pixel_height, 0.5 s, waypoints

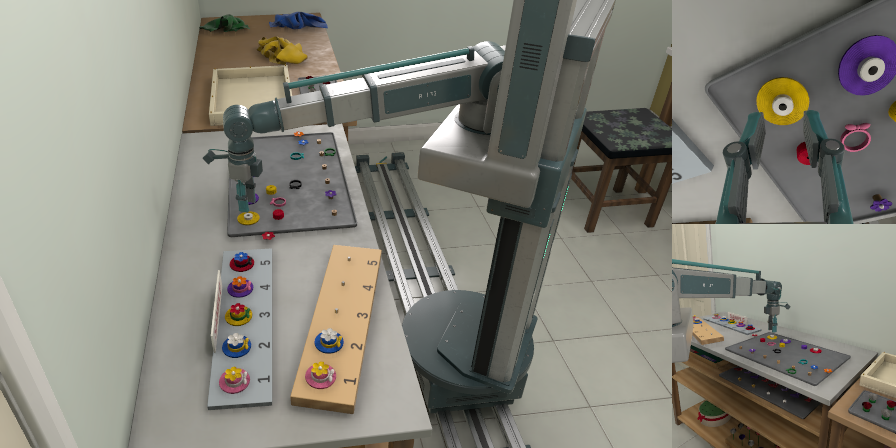R -237 883 1293, 0 100 0, 26 0 97, 35. Base. Camera 944, 0 59 80, 100 0 0

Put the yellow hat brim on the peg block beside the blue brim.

R247211028 B500500500
